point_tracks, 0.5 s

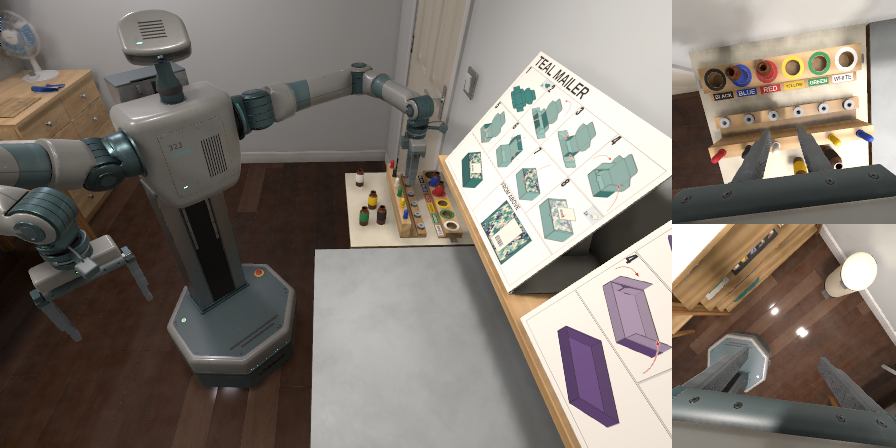R -454 180 734, 0 75 66, -73 46 -51, 128. L 267 -169 1301, 2 75 66, 3 66 -75, 48. Base. Camera 856, 0 -75 -66
0: (84.3, 273.1, 0.654)
1: (147.9, 291.7, 0.771)
2: (71.6, 334.1, 0.696)
10: (413.2, 146.5, 1.222)
11: (410.7, 181.5, 1.276)
12: (407.3, 170.9, 1.327)
base: (0.000, 0.000, 0.000)

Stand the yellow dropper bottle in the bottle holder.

0: (84.2, 273.1, 0.654)
1: (147.8, 291.7, 0.771)
2: (71.5, 334.1, 0.696)
10: (378.1, 151.5, 1.206)
11: (376.6, 186.7, 1.260)
12: (374.5, 175.8, 1.311)
